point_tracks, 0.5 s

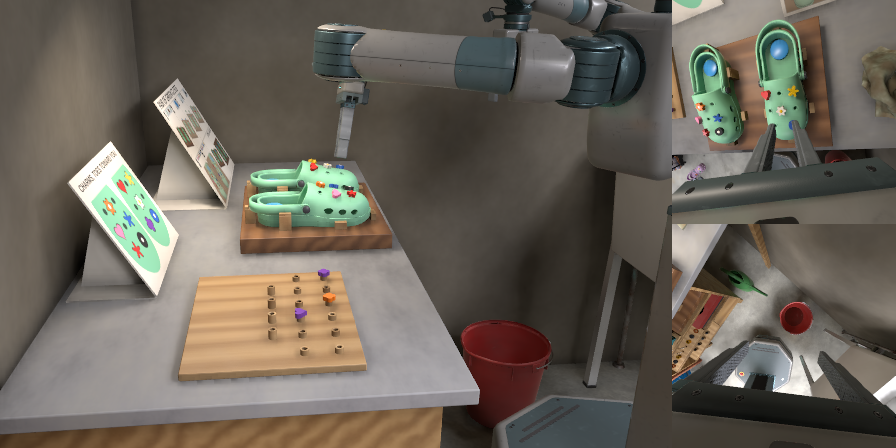R 461 -343 1698, 0 94 34, 80 -20 57, 128. L 12 -171 1542, -15 98 11, -11 -13 98, 30. Base. Camera 501, 0 -94 -34
0: (513.6, 46.5, 1.658)
1: (490.8, 95.9, 1.656)
2: (526.8, 91.0, 1.740)
10: (347.3, 101.7, 1.528)
11: (338.6, 151.6, 1.567)
12: (341.2, 152.1, 1.517)
base: (0.000, 0.000, 0.000)

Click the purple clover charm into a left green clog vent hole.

0: (513.6, 46.3, 1.656)
1: (490.8, 95.8, 1.655)
2: (526.8, 90.9, 1.739)
10: (342.2, 92.2, 1.394)
11: (334.8, 146.7, 1.439)
12: (337.4, 148.2, 1.389)
